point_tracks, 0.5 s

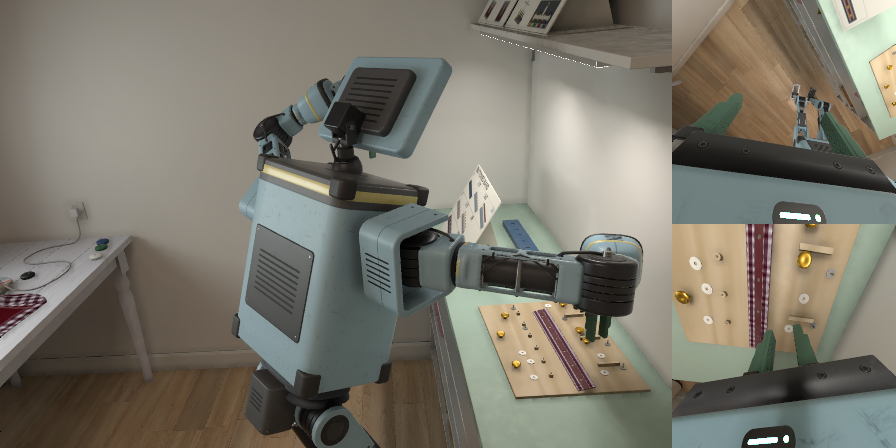R 615 259 1259, 9 92 38, 94 -20 26, 26. L 75 -227 1665, 10 92 38, 59 25 -77, 110. Base. Camera 1670, -10 -92 -37
0: (600.9, 288.4, 1.214)
1: (587.8, 335.4, 1.253)
2: (603.8, 330.5, 1.265)
10: (355.9, 111.7, 1.620)
11: (372.5, 153.3, 1.615)
12: (346.5, 147.2, 1.715)
base: (0.000, 0.000, 0.000)

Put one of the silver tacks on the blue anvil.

0: (634.0, 303.8, 1.200)
1: (620.1, 348.9, 1.246)
2: (636.2, 348.2, 1.243)
10: (355.9, 111.7, 1.619)
11: (372.5, 153.4, 1.615)
12: (346.5, 147.1, 1.715)
